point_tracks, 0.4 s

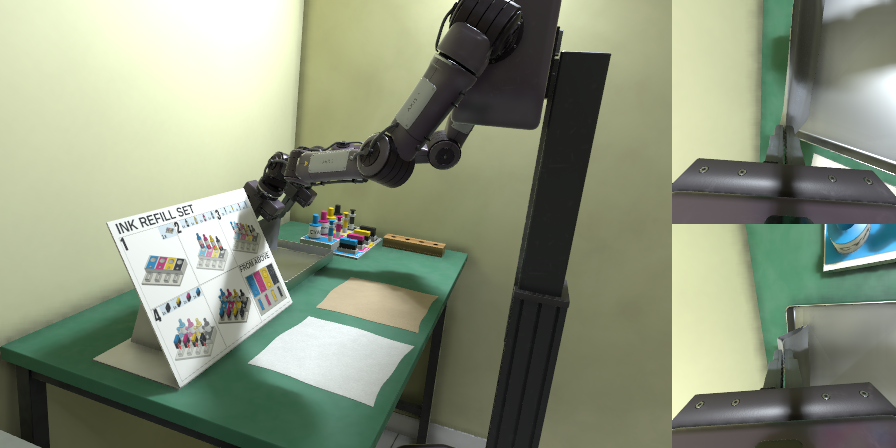R -170 -34 1546, -56 73 38, 74 65 -16, 2. L -248 9 1356, -56 73 39, 74 65 -16, 2. Base. Camera 499, 9 -97 -25
0: (300.6, 182.2, 1.500)
1: (276.9, 209.6, 1.548)
2: (282.2, 214.4, 1.544)
10: (265.4, 192.7, 1.309)
11: (245.7, 229.1, 1.354)
12: (239.8, 223.7, 1.358)
base: (0.000, 0.000, 0.000)

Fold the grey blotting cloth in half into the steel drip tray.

0: (300.7, 182.2, 1.500)
1: (277.3, 209.9, 1.548)
2: (282.0, 214.2, 1.545)
10: (265.5, 192.5, 1.309)
11: (245.4, 228.7, 1.354)
12: (240.1, 223.8, 1.357)
